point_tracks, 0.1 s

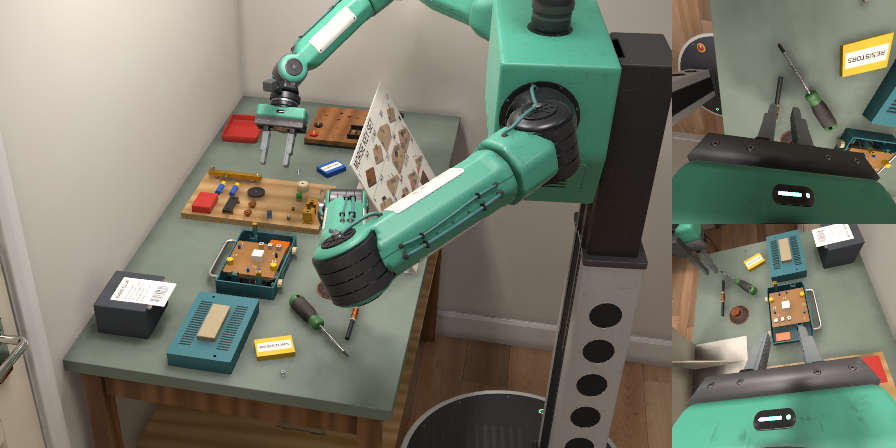R -136 -142 2091, -15 97 -18, -98 -12 17, 42. L 18 142 1874, 0 83 56, -98 -12 18, 21. Base. Camera 1245, 0 -83 -55
0: (282.6, 108.1, 2.113)
1: (287.4, 160.8, 2.086)
2: (260.5, 157.8, 2.097)
10: (344.6, 245.1, 1.808)
11: (334.1, 292.9, 1.878)
12: (354.1, 295.7, 1.871)
base: (0.000, 0.000, 0.000)

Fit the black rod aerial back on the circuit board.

0: (282.4, 108.3, 2.113)
1: (287.2, 161.0, 2.086)
2: (260.3, 158.0, 2.097)
10: (348.6, 258.6, 1.818)
11: (338.3, 305.8, 1.888)
12: (358.2, 308.5, 1.880)
